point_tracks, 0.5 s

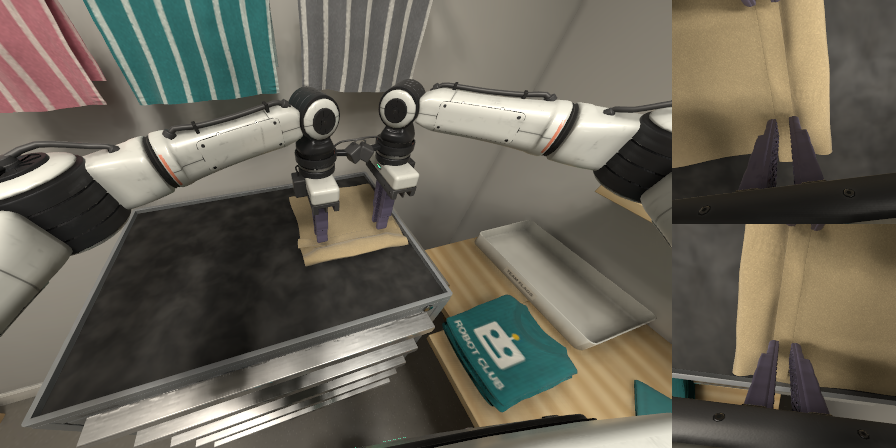R 105 -9 541, 0 70 71, -28 -68 67, 14. L -35 21 512, -1 70 71, 28 68 -67, 14. Base. Head -8 45. Camera 1374, 0 -71 -71
0: (386.9, 177.2, 0.456)
1: (381.5, 224.3, 0.529)
2: (375.6, 214.8, 0.553)
10: (317.2, 189.6, 0.426)
11: (321.6, 237.6, 0.500)
12: (318.1, 226.9, 0.523)
base: (0.000, 0.000, 0.000)
head: (-0.139, 0.787)

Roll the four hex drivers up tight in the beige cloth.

0: (390.8, 178.6, 0.428)
1: (384.7, 227.8, 0.502)
2: (378.9, 218.5, 0.523)
10: (322.4, 190.9, 0.399)
11: (326.1, 241.0, 0.474)
12: (322.5, 230.5, 0.495)
head: (-0.139, 0.784)
